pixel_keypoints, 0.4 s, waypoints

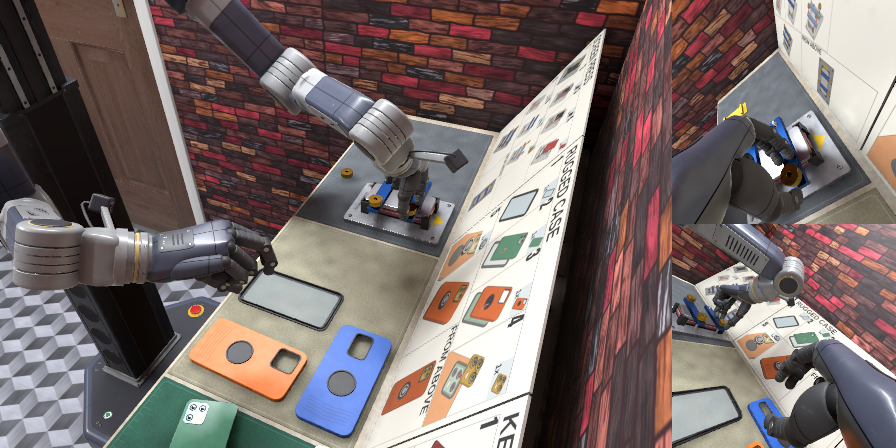R -116 67 679, 53 53 66, 80 -58 -18, 37, tips 15 20 125, 24 73 125, 6 73 125, -10 40 66, -21 39 59. L 129 -34 896, 3 75 66, -42 60 -68, 35, tips 15 -22 125, 24 -71 126, 7 -72 126, -10 -40 66, -21 -39 60. Base. Camera 635, -3 -75 -66

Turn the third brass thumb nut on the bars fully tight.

R348503500398590499428556501t500500500r500501500l500500500 L576384499567481504575460494t500493500i500507500m500507500r500500500l500500499 B500500500
